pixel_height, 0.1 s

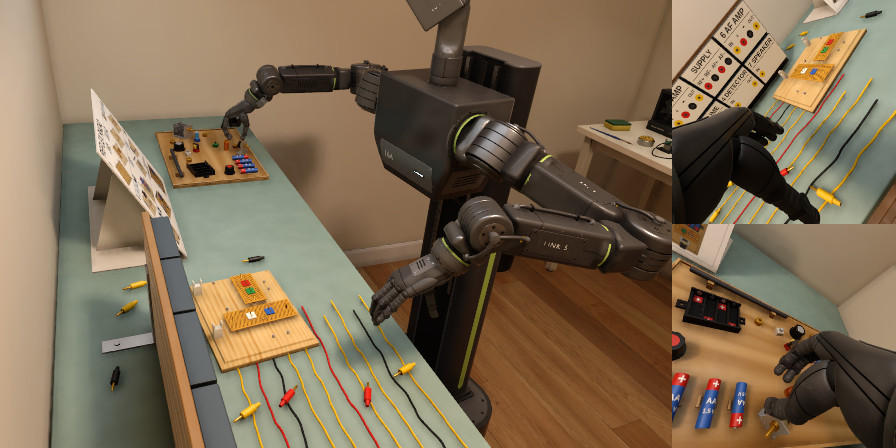R -257 603 1599, 0 100 -2, -100 0 8, 25, tips 13 21 104, 20 58 105, 5 59 105, -8 34 55, -18 33 50. L 157 563 734, 0 100 0, 100 0 10, 81, tips 13 10 103, 18 -89 104, 3 -90 105, -11 -90 102, -24 -88 86. Base. Camera 679, 4 48 88, 100 -8 0

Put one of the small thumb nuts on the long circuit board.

R235131063502506500500t500500500i500500500m500500500r500500500l500499500 L404311117500500500500 B500500500
